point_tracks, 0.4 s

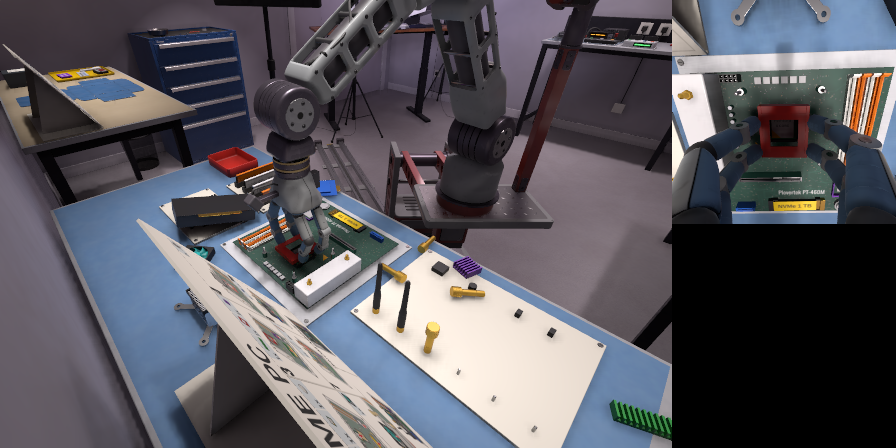R -70 36 634, 1 82 58, -69 -42 60, 51, tips 19 -33 147, 18 34 147, -18 33 146, -18 -34 147. Base. Camera 439, -1 -81 -59
0: (293.0, 186.4, 0.565)
1: (310.1, 250.2, 0.613)
2: (287.2, 233.5, 0.656)
3: (0.019, -0.033, 0.147)
4: (0.018, 0.034, 0.147)
5: (-0.018, 0.033, 0.146)
6: (-0.018, -0.034, 0.147)
base: (0.000, 0.000, 0.000)

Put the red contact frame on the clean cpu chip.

0: (292.9, 188.9, 0.568)
1: (307.1, 250.3, 0.620)
2: (289.1, 237.0, 0.654)
3: (0.019, -0.022, 0.144)
4: (0.018, 0.020, 0.143)
5: (-0.018, 0.019, 0.144)
6: (-0.018, -0.020, 0.144)
